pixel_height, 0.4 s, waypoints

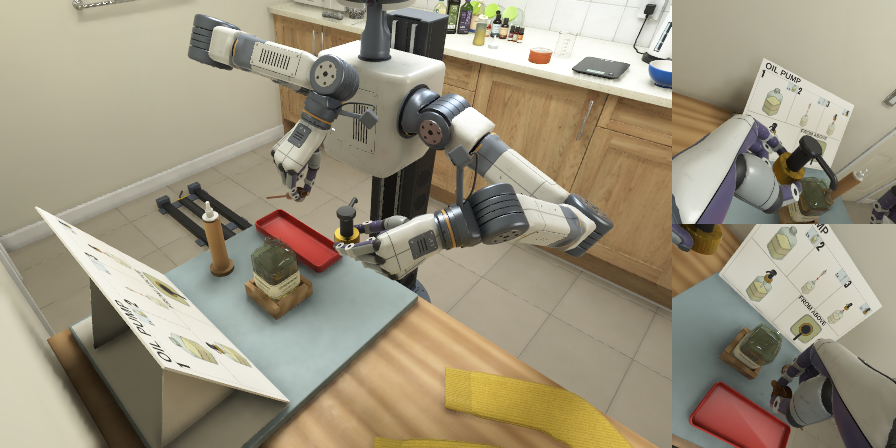R -70 464 702, -3 99 16, -70 10 -71, 2, tips 15 35 124, 16 59 125, 7 45 63, -10 42 56, -22 41 51. L 19 429 515, -75 39 53, 58 0 82, 21, tips 15 -21 124, 15 -70 125, 6 -45 62, -10 -43 56, -22 -42 51. Base. Camera 678, 0 61 79, 100 1 0

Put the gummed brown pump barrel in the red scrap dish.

R312218126533495525498t501511496i502490496m500500500r500502499l500500500 L349238249500500500485t502484497i502516496m500501501r500500500l501501501 B500500500
